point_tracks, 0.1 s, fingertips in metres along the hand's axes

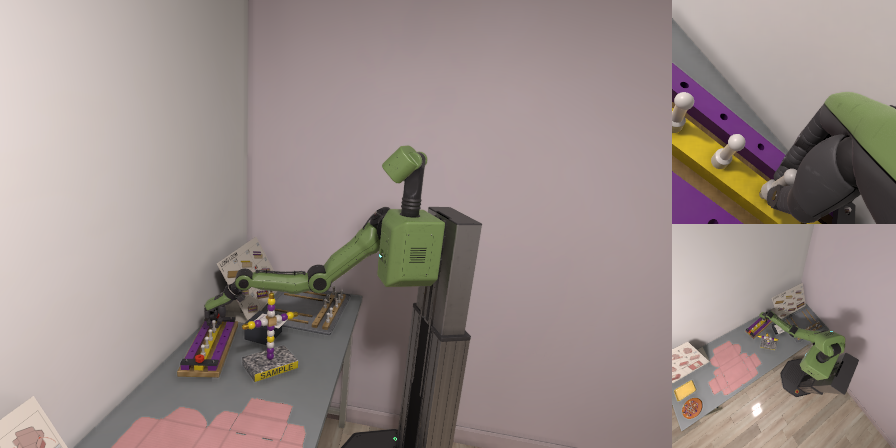R -473 392 1581, -12 94 31, -99 -7 -15, 0, tips 15 38 124, 16 57 125, 7 45 63, -10 43 55. Base. Camera 895, 6 -96 -26
0: (214.1, 296.5, 1.545)
1: (216.0, 324.1, 1.583)
2: (210.7, 323.9, 1.580)
3 thumb: (0.015, 0.038, 0.124)
4 index: (0.016, 0.057, 0.125)
5 middle: (0.007, 0.045, 0.063)
6 ring: (-0.010, 0.043, 0.055)
base: (0.000, 0.000, 0.000)

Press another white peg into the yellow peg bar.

0: (214.2, 298.7, 1.546)
1: (216.2, 326.1, 1.585)
2: (210.9, 326.0, 1.582)
3 thumb: (0.016, 0.048, 0.120)
4 index: (0.017, 0.048, 0.121)
5 middle: (0.006, 0.044, 0.063)
